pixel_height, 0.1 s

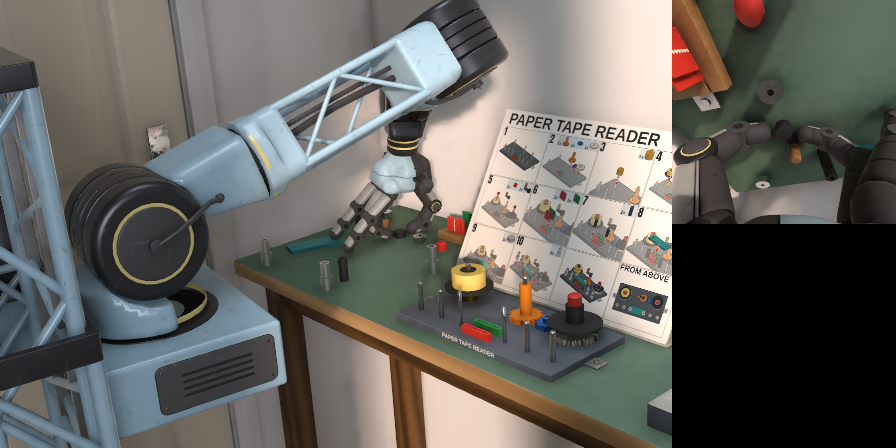R 67 616 1740, -10 99 11, -91 -5 -40, 32, tips 0 -29 157, 30 125 157, 0 26 160, -30 124 157. Base. Camera 621, -3 32 95, 100 9 0

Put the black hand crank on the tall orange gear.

R398234004500499500498t500503501i500500501m500499501r500500500 B500500500
